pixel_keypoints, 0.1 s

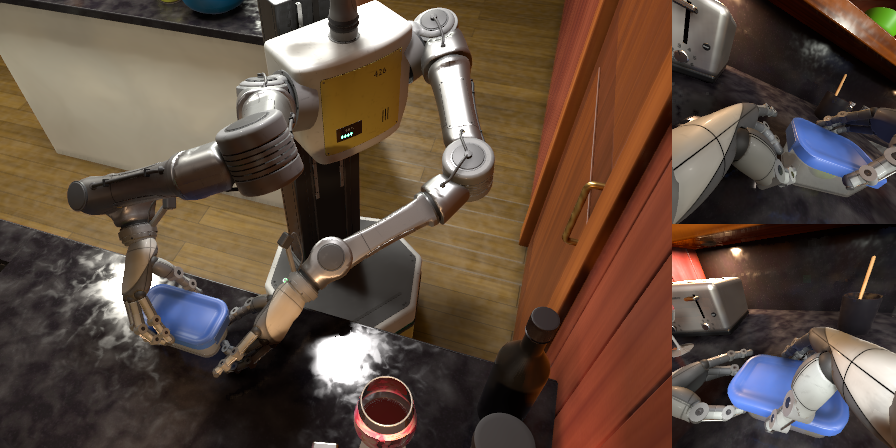R -276 160 968, 60 70 39, -36 67 -65, 92, tips 10 -3 134, 25 106 136, 7 106 135, -9 106 131. L -200 195 990, -86 31 40, 7 -72 69, 62, tips 15 -29 134, 28 -143 117, 6 -72 135, -11 -113 131. Camera 901, -4 -65 -76

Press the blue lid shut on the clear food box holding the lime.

R298566500361602497331665506t495529500i498483502m500491500r500497500 L444634500t500500500i500500500
